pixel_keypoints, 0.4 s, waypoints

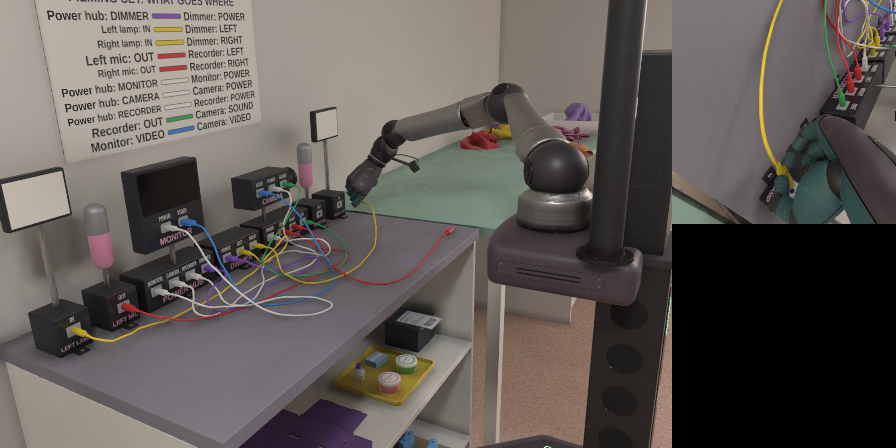R 64 -64 1753, -27 59 76, -52 58 -63, 2, tips 18 34 106, 18 57 108, 7 45 63, -10 43 56, -22 42 51. Base. Camera 519, -5 -95 -30

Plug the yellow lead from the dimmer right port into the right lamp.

R525435511514472508511476512t501505498i501495497m500499501r500500500l501499500 B500500500
